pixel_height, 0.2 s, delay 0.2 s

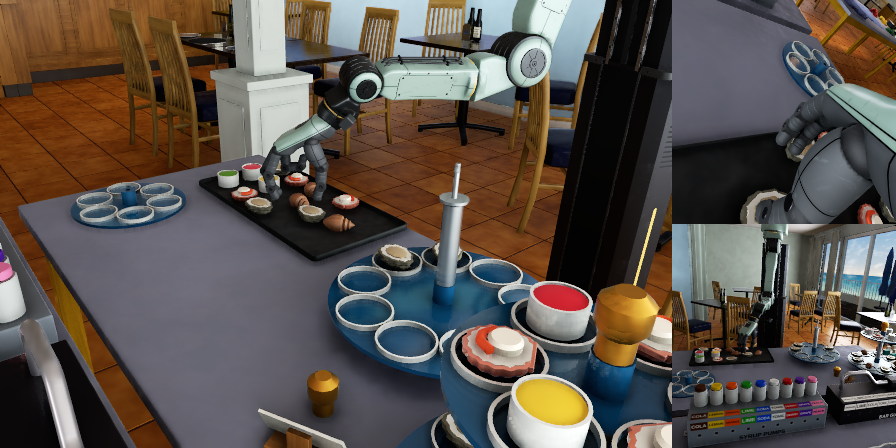R -76 441 1093, 0 100 1, -99 0 14, 66, tips 19 14 148, 31 99 150, 8 99 150, -13 48 80. Base. Camera 517, 1 43 90, 100 -1 0

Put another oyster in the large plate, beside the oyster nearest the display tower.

R302188078499465500501t500500500i500500500m500500500r500500501 B500500500
